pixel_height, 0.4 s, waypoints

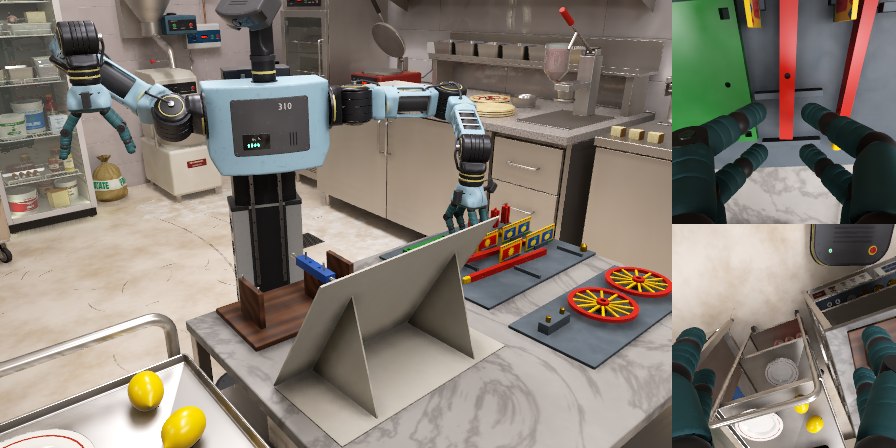R -508 280 1165, 0 100 0, 96 0 28, 112, tips 19 -66 131, 19 66 131, -19 66 131, -19 -66 131. L 310 551 1296, -4 100 -1, 56 1 -83, 25, tips 19 20 131, 19 -21 131, -19 -21 131, -19 21 131. Base. Camera 645, -1 37 93, 100 2 0

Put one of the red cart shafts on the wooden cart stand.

R097147365 L472246053498500499500t500500500i500500500m500500500r500501500 B500500500
